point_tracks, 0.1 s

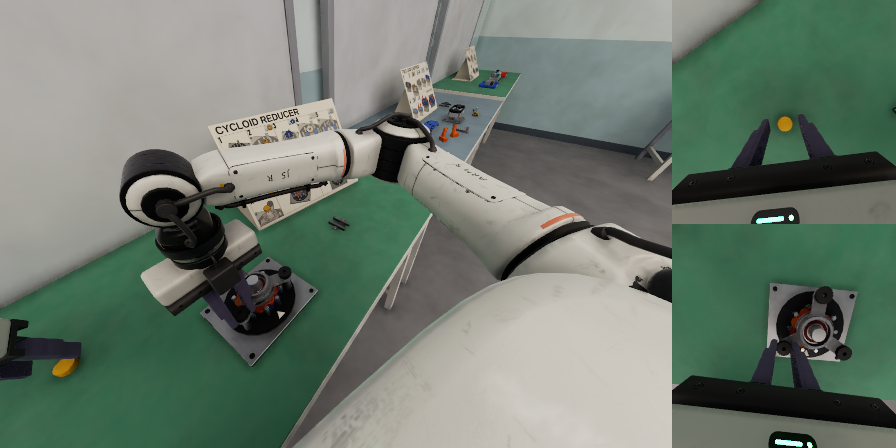R -171 156 396, 0 74 67, 63 -52 57, 25. L -484 227 375, -16 49 86, 89 -30 34, 53. Base. Camera 464, 0 -74 -67
0: (213.8, 270.5, 0.315)
1: (227.0, 320.9, 0.383)
2: (249.4, 301.7, 0.409)
10: (-47.1, 361.7, 0.272)
11: (74.3, 348.1, 0.387)
12: (16.3, 370.2, 0.363)
base: (0.000, 0.000, 0.000)

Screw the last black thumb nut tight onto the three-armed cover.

0: (213.2, 270.5, 0.314)
1: (228.7, 314.7, 0.390)
2: (248.4, 308.0, 0.399)
10: (-47.4, 362.0, 0.272)
11: (74.1, 348.3, 0.387)
12: (16.1, 370.4, 0.363)
